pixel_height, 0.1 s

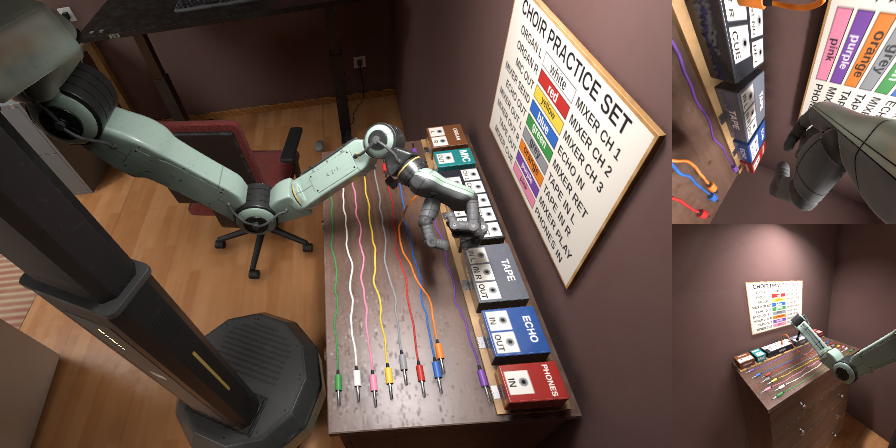R 152 648 459, -3 46 -89, 100 -1 -3, 10, tips 22 36 129, 24 77 131, 8 52 89, -13 48 79. Base. Camera 797, -9 76 65, 99 12 0

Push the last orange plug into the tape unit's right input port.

R451276131504497499500t499500500i500500500m500500500r500501499 B500500500
